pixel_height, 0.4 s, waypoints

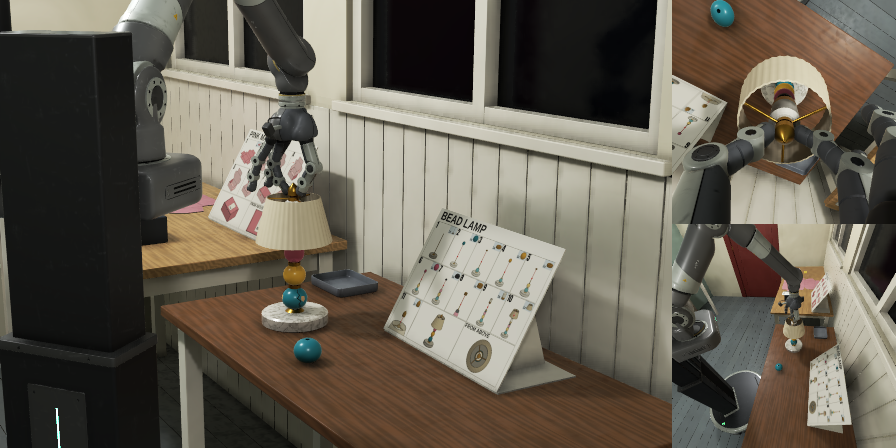R -95 430 2229, 0 100 0, -82 0 58, 19, tips 0 -22 176, 30 94 176, 0 21 178, -30 94 176. Base. Camera 749, 0 23 97, 100 0 0

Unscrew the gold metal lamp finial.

R292185319499403500485t500510497i500500500m500486495r500500500 B500500500
